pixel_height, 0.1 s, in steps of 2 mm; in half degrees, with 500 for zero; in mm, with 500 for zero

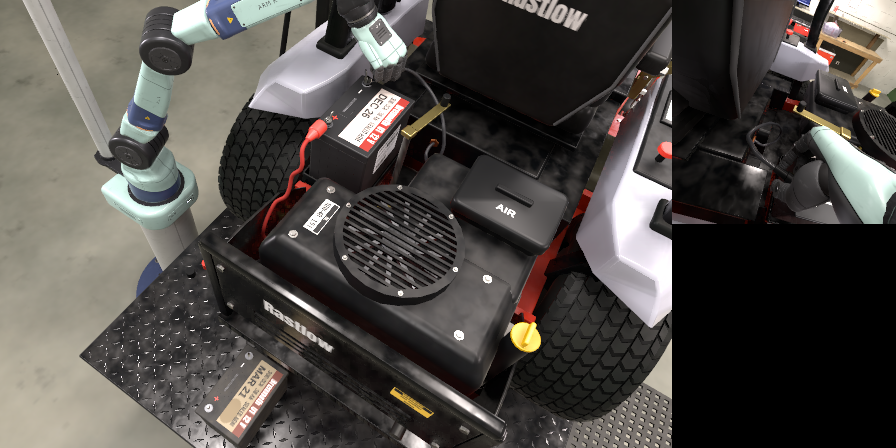R 162 622 798, 12 96 26, 74 9 -66, 5, tips 15 33 124, 15 62 126, 6 44 73, -10 40 65, -22 39 60. Camera 1929, 7 83 55, 100 -9 0

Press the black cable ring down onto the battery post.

R385071653500500500497t500504500i500500500m500500501r500500500l500500500
